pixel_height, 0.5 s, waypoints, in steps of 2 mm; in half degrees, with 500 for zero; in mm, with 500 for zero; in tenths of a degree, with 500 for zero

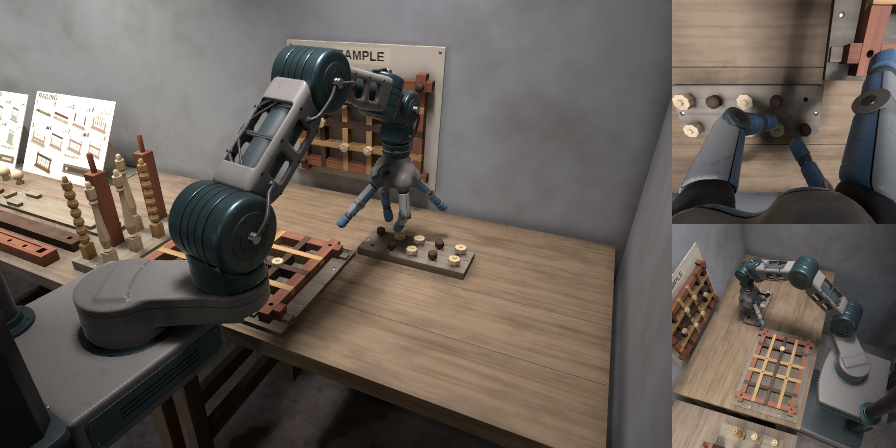R 115 534 976, -1 100 -1, -30 0 95, 31, tips 0 -25 157, 124 0 138, 0 25 157, -124 0 138. Base. Camera 1410, -1 48 87, 100 3 0

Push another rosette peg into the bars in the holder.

R399222431501500499501t500500500i499500500m500500500r500500500 B500500500
